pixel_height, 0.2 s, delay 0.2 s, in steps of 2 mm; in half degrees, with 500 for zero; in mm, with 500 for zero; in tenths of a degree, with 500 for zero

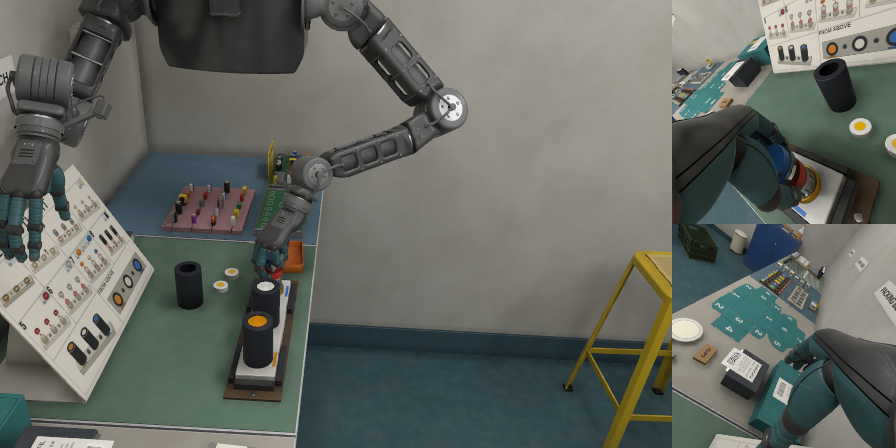R -403 463 775, 0 100 0, -3 0 -100, 96, tips 15 -12 123, 21 106 124, 4 106 125, -13 107 122. L -102 719 1090, -1 100 0, 60 0 80, 34, tips 15 -21 124, 24 -70 125, 6 -69 125, -10 -41 57. Base. Camera 1626, 2 48 87, 100 -5 0

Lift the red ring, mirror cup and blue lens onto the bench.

R047231582 L265253476500497500485t501485497i499508498m500507498r500499499
